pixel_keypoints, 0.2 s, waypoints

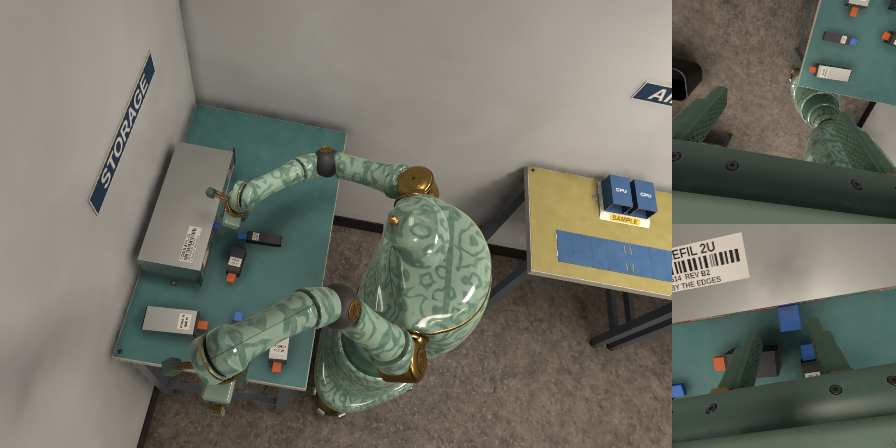R -356 -2 1658, -47 37 80, 8 -88 46, 48. L -207 294 1000, -13 44 89, 15 -87 46, 110. Base. Camera 1654, 13 -44 -89

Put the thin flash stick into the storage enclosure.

R402480495388519493389490492 L387710500 B500500500
